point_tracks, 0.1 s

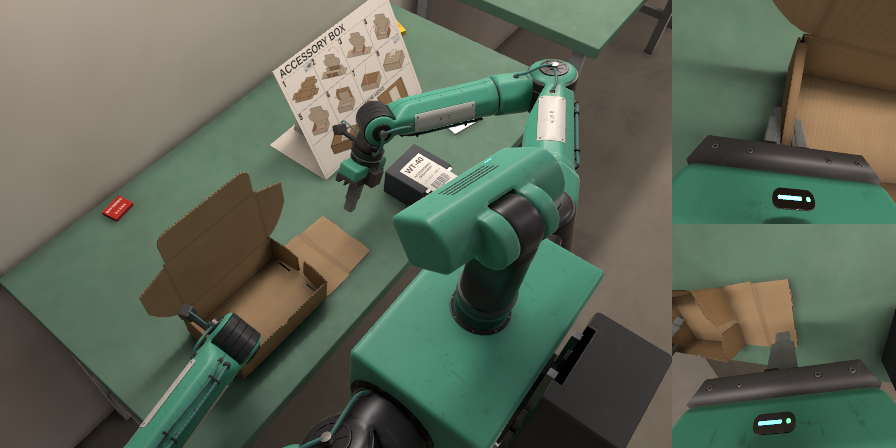R 32 -42 1366, -24 78 58, 60 -35 72, 0. L -247 251 1240, -35 26 90, 66 -62 43, 9. Base. Camera 2017, 0 -60 -80
0: (363.6, 158.6, 1.297)
1: (346.6, 205.5, 1.359)
2: (351.9, 202.5, 1.373)
10: (223.6, 343.0, 1.132)
11: (217.6, 342.7, 1.246)
12: (206.8, 353.0, 1.234)
base: (0.000, 0.000, 0.000)

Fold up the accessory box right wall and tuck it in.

0: (370.6, 162.7, 1.337)
1: (350.6, 209.4, 1.388)
2: (355.5, 207.3, 1.404)
10: (220.9, 347.1, 1.133)
11: (214.8, 345.0, 1.247)
12: (207.6, 352.2, 1.240)
